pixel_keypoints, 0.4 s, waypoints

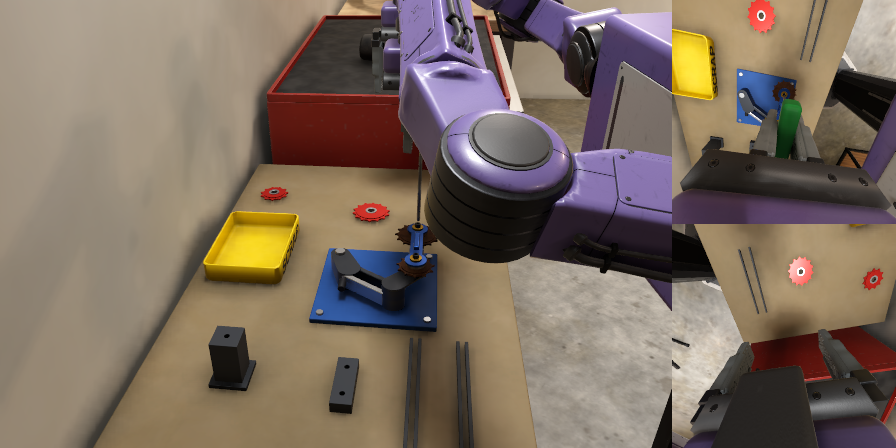R 120 -222 972, 3 86 51, -99 -5 14, 94. L 108 -105 776, 3 86 51, 99 5 -14, 21. Base. Camera 506, -3 -86 -51

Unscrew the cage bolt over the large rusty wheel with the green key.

R577173500 L588243506591384508575383504 B500500500
